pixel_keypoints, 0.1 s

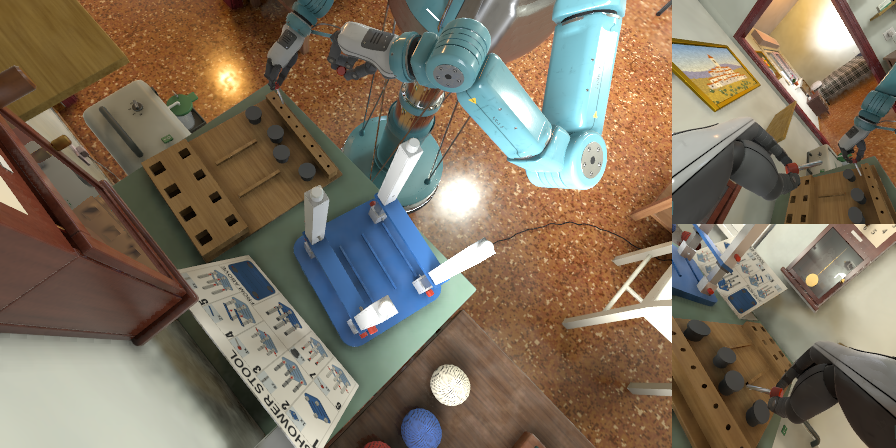R -156 -366 988, -33 49 81, -53 61 -59, 5, tips 15 33 124, 16 59 125, 7 45 63. L 10 -267 653, -36 8 93, 82 50 27, 5, tips 15 -32 124, 16 -59 125, 7 -45 63. Base. Camera 1732, 7 -32 -95

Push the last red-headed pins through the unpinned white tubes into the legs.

R448225497442286494438289499t501512497i501490497m500500500 L543200446516261457505250458t502488496i502511496m500500500 B500500500
